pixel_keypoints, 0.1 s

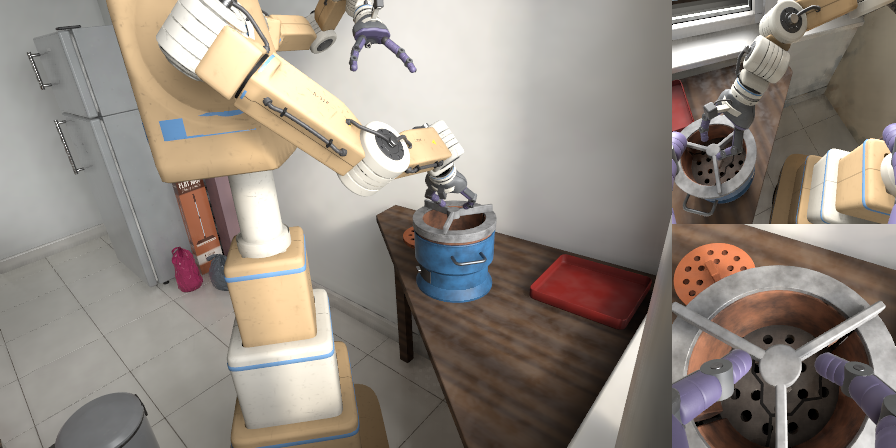R 294 -50 1072, 39 41 82, 87 12 -48, 42, tips 0 -30 146, 0 29 147. L 110 -366 999, 22 88 -42, -95 9 -31, 126, tips 0 75 146, 0 -74 147. Base. Camera 682, -11 -90 -43

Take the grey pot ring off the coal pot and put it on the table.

R606445510602477510630481507t500500500i500500500 L533211500 B500500500
